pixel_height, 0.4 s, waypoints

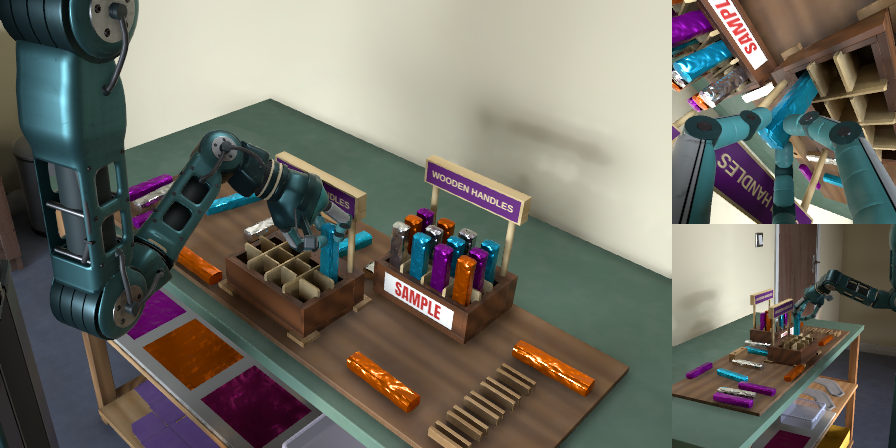R -5 660 978, 39 84 39, -91 27 32, 20, tips 0 -22 152, 7 4 150, -21 12 152. Base. Camera 834, 1 55 84, 100 -2 0

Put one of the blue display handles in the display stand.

R324246149500500500485t499515494i499500499m515484490 B500500500
